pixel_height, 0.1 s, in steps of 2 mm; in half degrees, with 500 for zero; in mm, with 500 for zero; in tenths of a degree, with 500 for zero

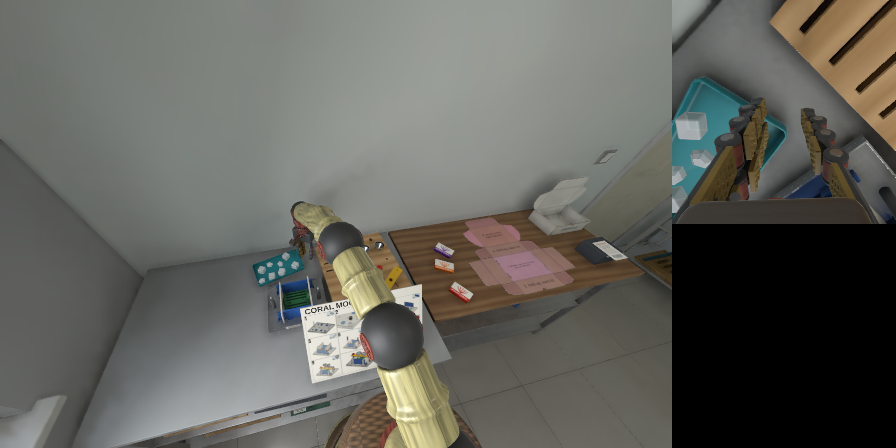R -138 899 713, 0 100 -1, 90 0 -44, 34. Base. Camera 1833, 0 70 72, 100 -1 0

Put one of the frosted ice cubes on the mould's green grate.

R306253467500500500500 B495537499
